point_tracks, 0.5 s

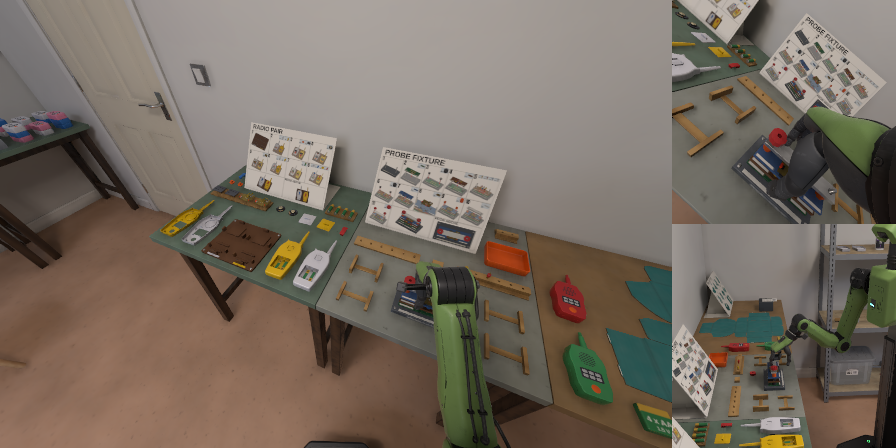R 218 182 663, 0 73 69, 23 -67 71, 40, tips 15 8 124, 14 84 125, 6 43 74, -10 40 66. Base. Camera 699, 0 -73 -69
0: (428.0, 263.5, 0.581)
1: (416.6, 301.2, 0.642)
2: (416.4, 281.8, 0.684)
3: (0.015, 0.008, 0.124)
4: (0.014, 0.084, 0.125)
5: (0.006, 0.043, 0.074)
6: (-0.010, 0.040, 0.066)
base: (0.000, 0.000, 0.000)

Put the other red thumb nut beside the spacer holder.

0: (418.5, 252.5, 0.602)
1: (409.0, 288.2, 0.667)
2: (408.0, 273.5, 0.701)
3: (0.015, 0.022, 0.124)
4: (0.015, 0.086, 0.125)
5: (0.006, 0.043, 0.073)
